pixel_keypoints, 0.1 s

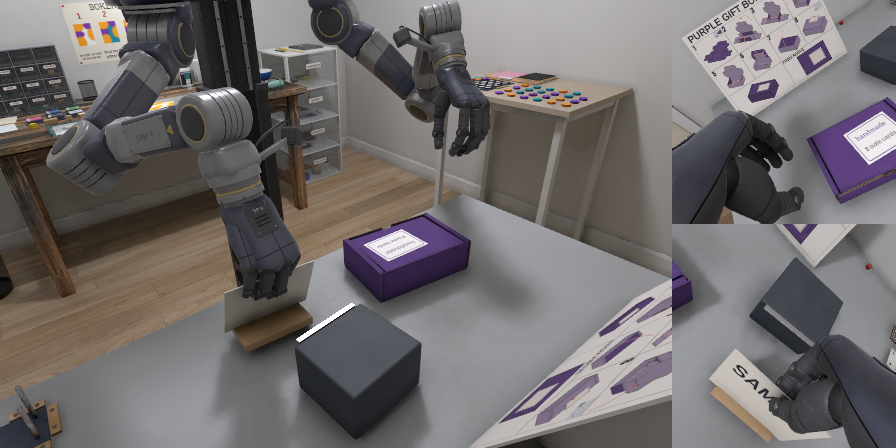R -94 83 608, -17 72 67, 67 59 -46, 0, tips 16 40 124, 20 52 126, 4 50 125, -12 47 121, -27 49 109. L 206 -145 788, -14 91 39, -47 -41 79, 30, tips 15 -25 125, 21 -70 125, 4 -70 126, -13 -70 122, -28 -71 109. Base. Camera 473, -5 -87 -50

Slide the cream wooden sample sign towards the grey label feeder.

R443504480435587486442601484t501520492i499485494m501496498r500499500l500500500 L626280500600375503620387497t500500500i500500500m500500500r500499500l500500500
